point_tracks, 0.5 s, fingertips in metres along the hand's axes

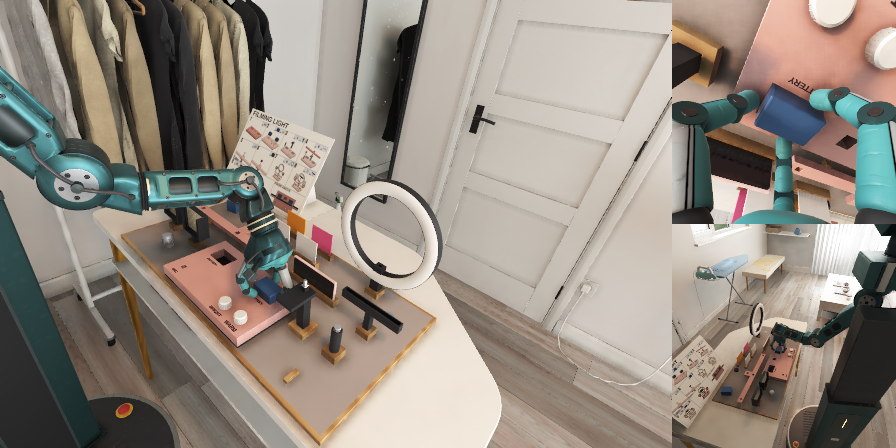R -147 145 780, -7 83 56, -74 -42 53, 56, tips 0 -36 152, 32 19 152, -31 18 152. Base. Camera 595, 11 -85 -51
0: (267.4, 245.4, 0.713)
1: (280.5, 296.9, 0.760)
2: (258.8, 279.4, 0.800)
3 thumb: (0.000, -0.036, 0.152)
4 index: (0.032, 0.019, 0.152)
5 middle: (-0.031, 0.018, 0.152)
base: (0.000, 0.000, 0.000)

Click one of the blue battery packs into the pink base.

0: (267.5, 240.1, 0.706)
1: (280.3, 292.2, 0.753)
2: (259.1, 275.2, 0.792)
3 thumb: (0.000, -0.034, 0.153)
4 index: (0.030, 0.017, 0.153)
5 middle: (-0.030, 0.017, 0.153)
